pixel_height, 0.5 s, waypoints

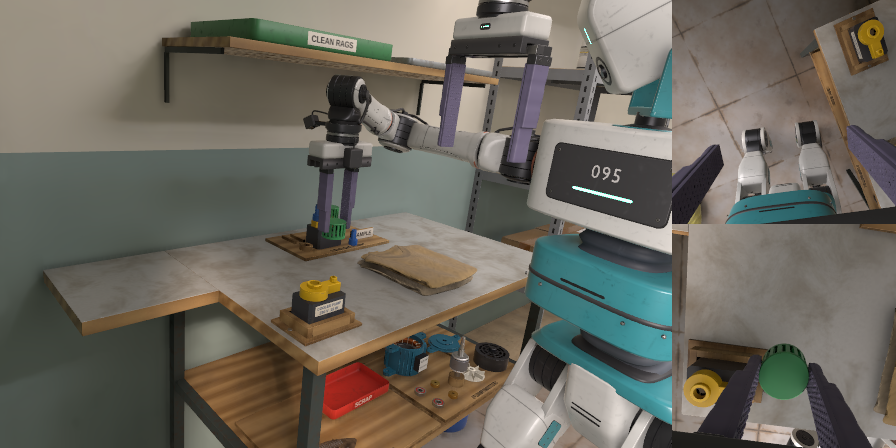R 22 267 937, 0 100 0, 75 0 67, 47. L 206 60 674, 0 100 0, -46 0 89, 128. Base. Camera 431, 3 27 96, 100 -9 0

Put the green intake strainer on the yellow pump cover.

R318242164499500501490 L478144371500500500500 B500500500
